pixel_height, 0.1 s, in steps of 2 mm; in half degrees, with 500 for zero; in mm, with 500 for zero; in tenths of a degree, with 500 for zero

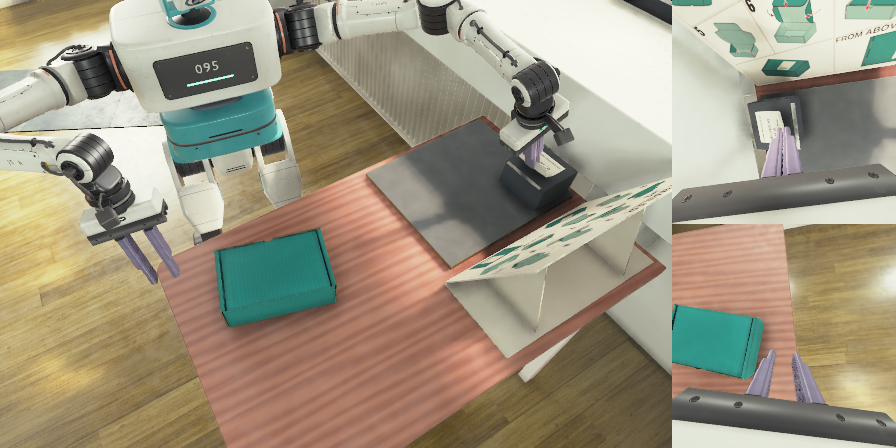R -344 737 443, 19 96 -22, -95 13 -28, 30. L 414 737 717, 32 92 20, -79 38 -48, 0. Base. Camera 1608, -2 80 60, 100 3 0

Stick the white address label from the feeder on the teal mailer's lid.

R162272435500500500500 L537151446496500506501 B500500500
